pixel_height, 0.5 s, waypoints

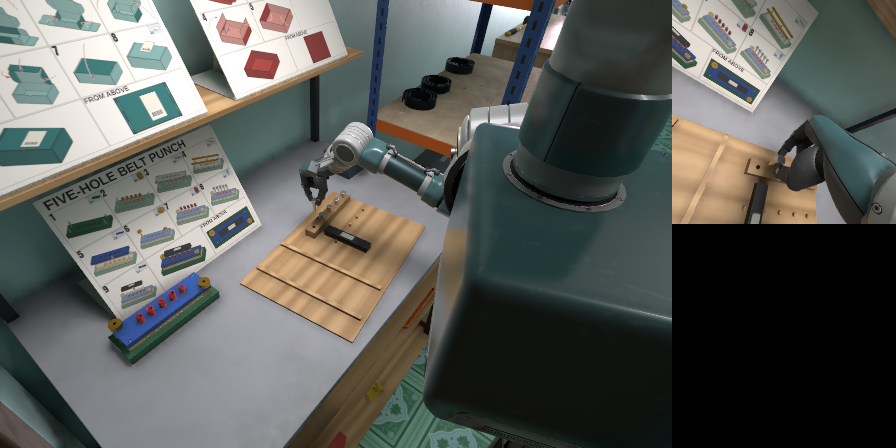R -38 610 797, 0 100 0, -73 0 69, 4, tips 15 33 124, 16 58 125, 6 45 63, -10 43 56, -22 41 51. Base. Camera 736, 2 66 75, 100 -3 0

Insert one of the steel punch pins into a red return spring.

R287211128500498500496t502514495i502487496m500500500r500499500l500500500 B500500500
